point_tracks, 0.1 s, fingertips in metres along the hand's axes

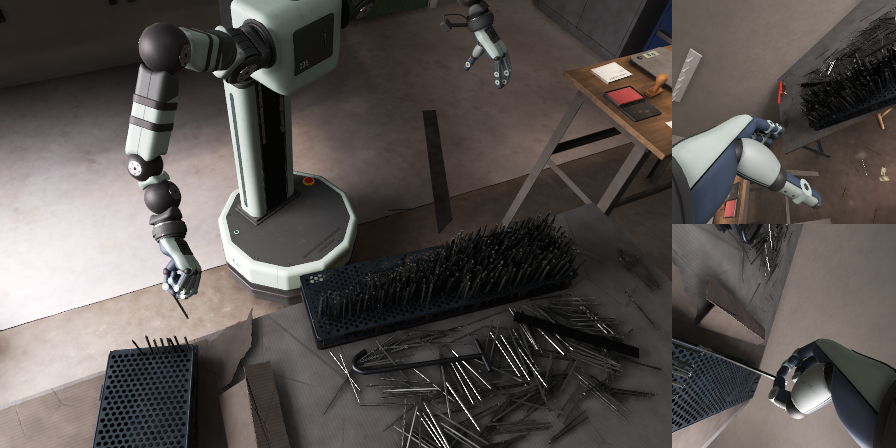R -316 145 1038, -34 94 3, 88 33 -34, 0, tips 15 32 91, 16 44 92, 6 37 57, -8 35 51. L 367 -369 1318, -4 65 76, -73 -54 42, 81, tips 13 10 103, 18 -89 104, 3 -89 105, -11 -90 102. Base. Camera 1161, 4 -65 -76
0: (194.4, 239.6, 1.035)
1: (169.8, 295.1, 1.042)
2: (177.7, 299.0, 1.035)
3 thumb: (0.015, 0.032, 0.091)
4 index: (0.016, 0.044, 0.092)
5 middle: (0.006, 0.037, 0.057)
6 ring: (-0.008, 0.035, 0.051)
10: (495.7, 30.2, 1.226)
11: (465.8, 66.3, 1.339)
12: (500.1, 83.3, 1.297)
13 thumb: (0.013, 0.010, 0.103)
14 index: (0.018, -0.089, 0.104)
15 middle: (0.003, -0.089, 0.105)
16 ring: (-0.011, -0.090, 0.102)
base: (0.000, 0.000, 0.000)

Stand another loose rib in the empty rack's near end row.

0: (165.6, 248.9, 1.019)
1: (140.3, 305.2, 1.024)
2: (148.2, 309.2, 1.017)
3 thumb: (0.015, 0.035, 0.089)
4 index: (0.016, 0.040, 0.090)
10: (495.7, 30.2, 1.227)
11: (465.8, 66.3, 1.339)
12: (500.1, 83.4, 1.297)
